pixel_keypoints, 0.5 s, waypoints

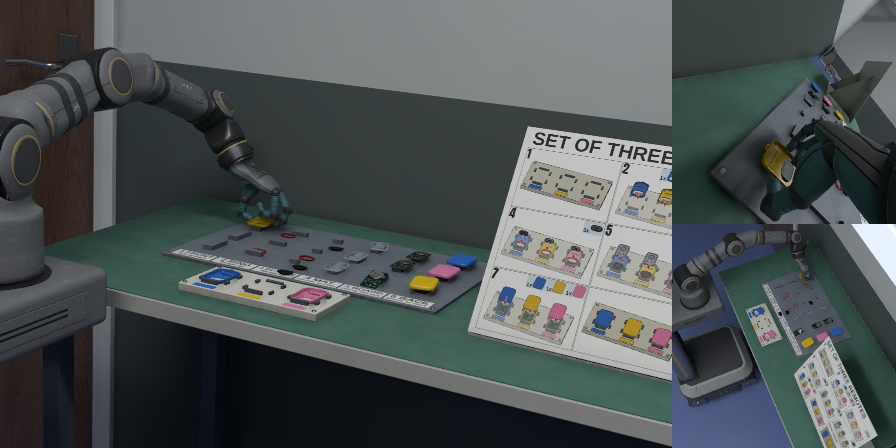R -127 3 1946, -6 97 25, 88 16 -44, 27, tips 13 12 91, 13 66 92, 5 37 62. Base. Camera 503, 6 -97 -25

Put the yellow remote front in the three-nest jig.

R430400500416498499437503500t500502500i501493500m500500499 B500500500
